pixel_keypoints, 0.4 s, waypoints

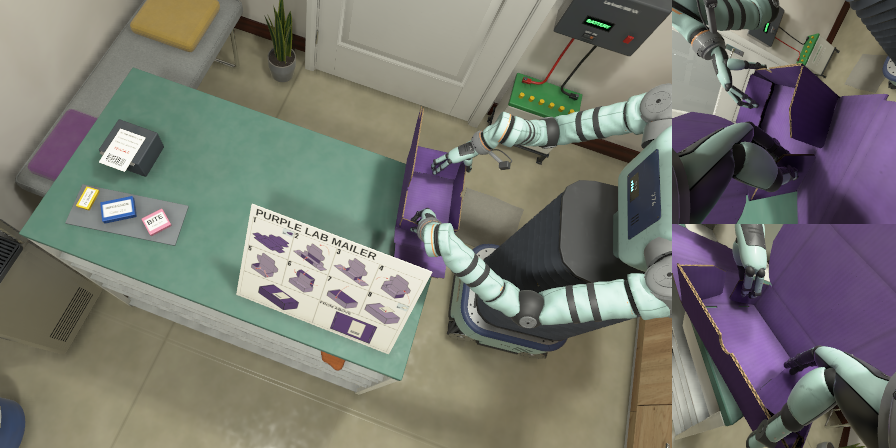R 332 -154 1352, -4 41 91, -100 4 -7, 81, tips 13 -11 103, 18 89 104, 3 89 105. L 215 8 1294, -40 26 88, -34 85 -41, 0, tips 12 -33 104, 17 -42 104, 4 -43 105. Base. Camera 2101, 8 -38 -92

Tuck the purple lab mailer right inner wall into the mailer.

R624384501629418501595419501t500500501i500500500m500500500 L602485504576508503577499503t505469482i499520489m500512493 B500500500
